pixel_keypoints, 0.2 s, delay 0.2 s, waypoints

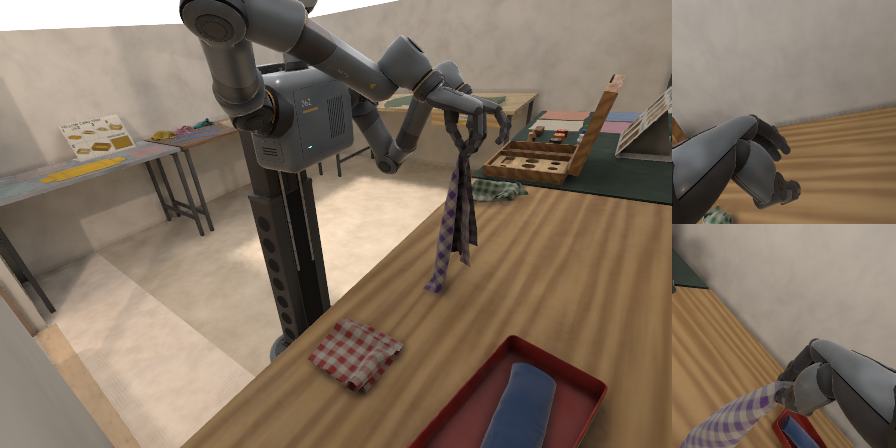R 273 -158 698, 22 89 39, 88 0 -48, 0, tips 15 41 123, 24 51 125, 6 50 125, -13 48 121. L 417 -230 919, 11 99 12, -93 6 37, 40, tips 17 -19 123, 26 -75 125, 6 -75 125, -15 -75 121. Base. Camera 1379, -11 -88 -47

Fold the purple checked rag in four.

R634283499631376496644373492t505525488i499483492m500491495r500500500 L651328553636390535663388525t500499500i500499500m500500500r500501500 B500500500
